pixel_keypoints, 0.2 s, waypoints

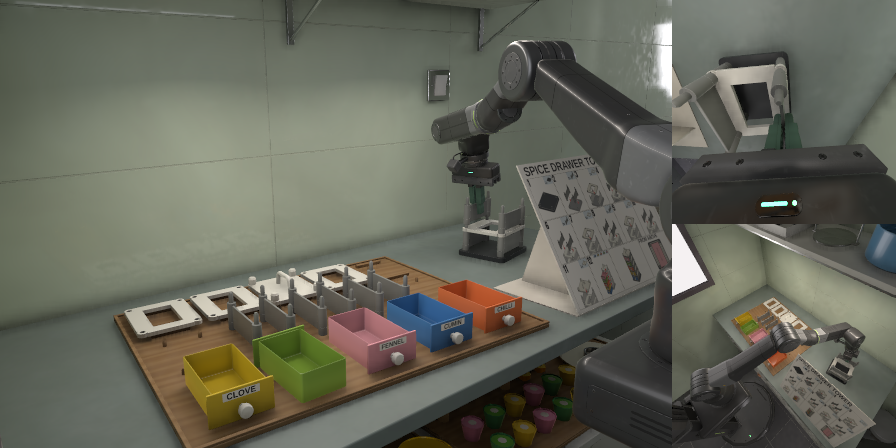R 366 -40 1385, 16 91 38, -74 -14 66, 3. Base. Camera 410, -3 -97 -24

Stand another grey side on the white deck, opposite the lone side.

R637419503642485505637484501 B500500500
